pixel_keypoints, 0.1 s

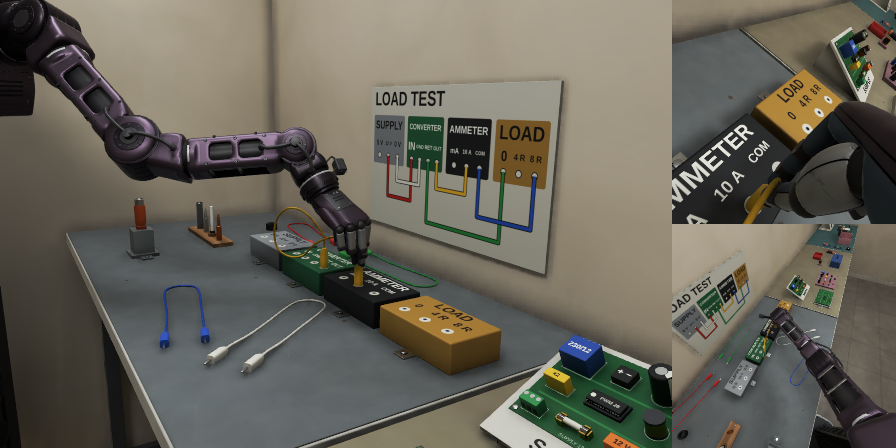R 35 56 901, 15 94 32, 65 15 -75, 0, tips 13 34 105, 14 46 106, 5 37 57, -8 35 51, -18 34 46. Base. Camera 337, 0 -98 -21

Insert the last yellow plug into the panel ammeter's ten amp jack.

R510448500515551501524556501t500495499i500504499m500500504r500500502l500499502 B500500500
